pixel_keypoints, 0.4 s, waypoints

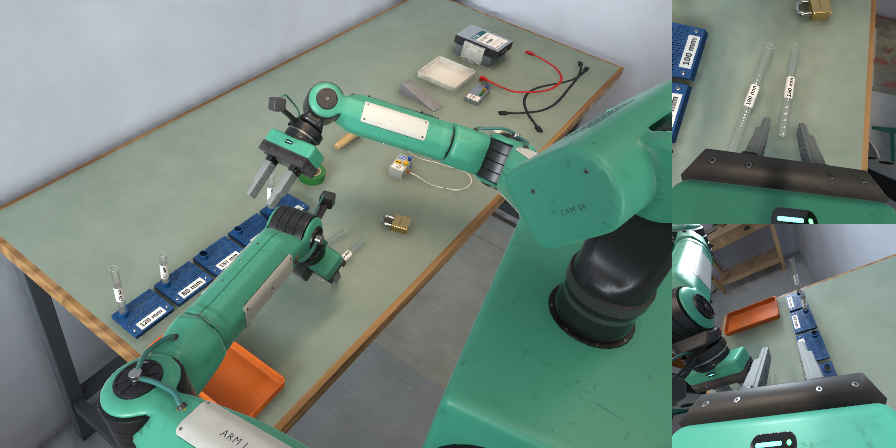R -133 -51 1143, -53 84 -15, -76 -39 52, 40. L -22 89 1188, 22 37 90, 79 47 -39, 40. Camera 900, 10 -72 -68

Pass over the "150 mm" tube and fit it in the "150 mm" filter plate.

R462377500 L472540503492576510484567497
